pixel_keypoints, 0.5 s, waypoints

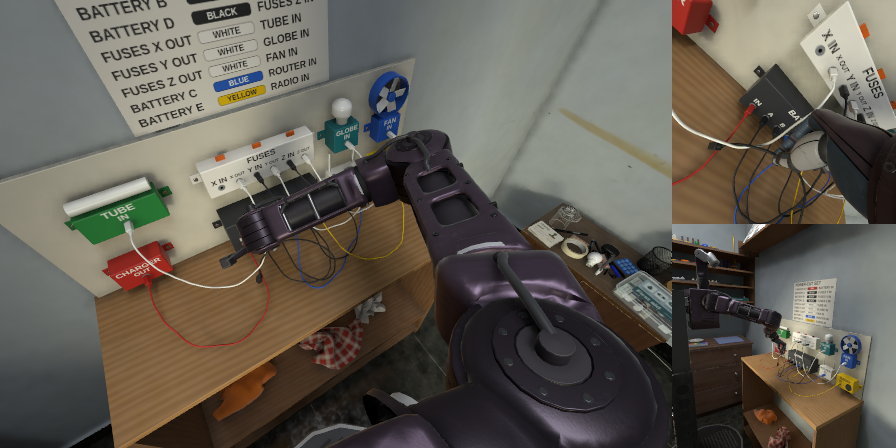R -140 48 684, 17 57 80, -40 -71 59, 0, tips 12 35 105, 14 43 105, 6 37 54, -8 34 49, -18 34 44. Base. Head -37 50. Camera 1499, 0 -64 -77

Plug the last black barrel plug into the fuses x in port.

R402471474t502514495i503487495m500501499r500501499l500500499
